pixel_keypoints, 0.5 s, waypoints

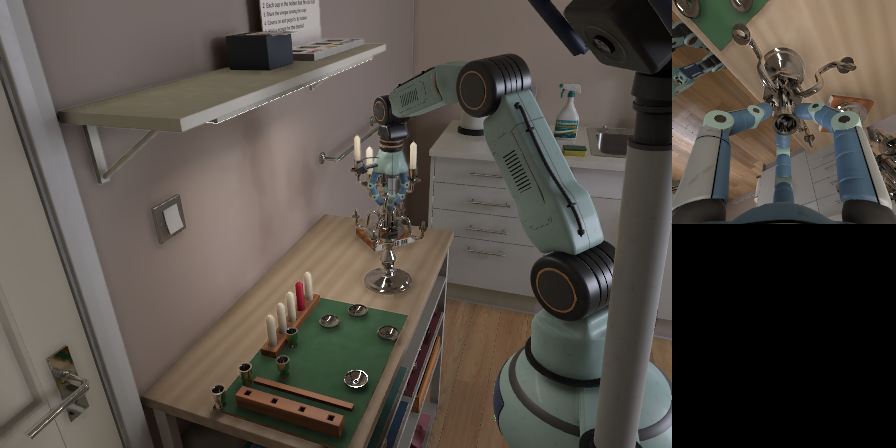R 143 -60 1311, 1 89 45, -2 -45 89, 30, tips 0 -24 147, 19 11 146, -20 10 146. Base. Camera 775, -4 -90 -43

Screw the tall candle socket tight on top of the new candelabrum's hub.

R553403500559467511544464490i497496498m500500500 B500500500
